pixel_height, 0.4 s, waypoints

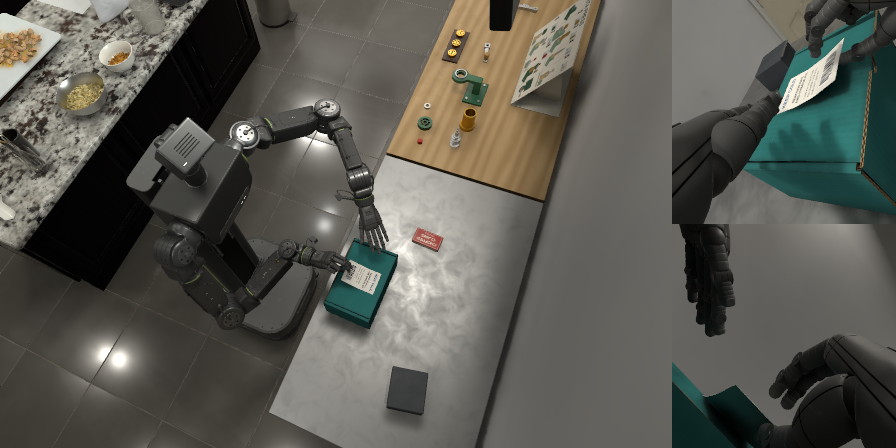R -88 1410 512, 78 44 -44, 46 -89 -8, 20, tips 12 23 104, 20 55 105, 5 55 105, -8 34 56, -18 33 50. L -13 1421 641, 4 99 -14, -29 15 95, 26, tips 47 -87 63, 22 -121 81, 4 -129 86, -15 -121 82, -33 -104 71. Base. Camera 1549, -8 90 43, 100 9 0

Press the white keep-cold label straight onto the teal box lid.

R345268139500500500501t500500500i500500500m500500500r500500500l500500500 L370236128503515500499t500500500i500499499m501500500r500501500l499500500 B500499500
